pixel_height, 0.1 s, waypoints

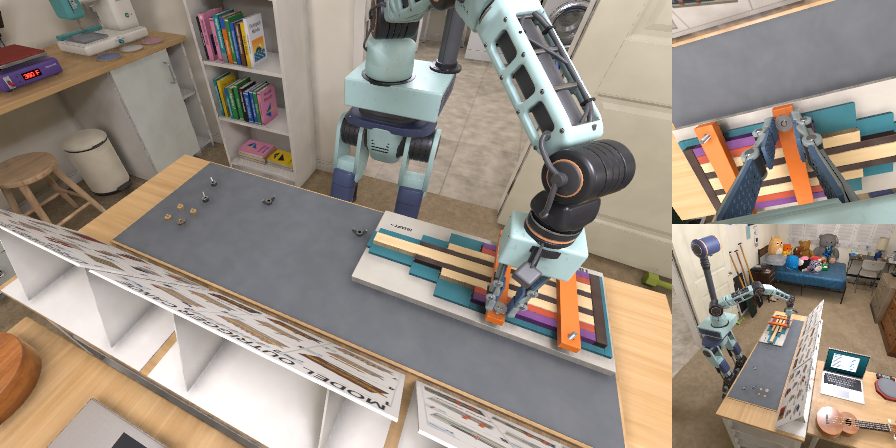R 290 512 315, 0 100 0, -92 0 40, 22. Base. Camera 610, -1 71 71, 100 1 0

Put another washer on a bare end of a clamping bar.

R501304090500501501478 B500499500
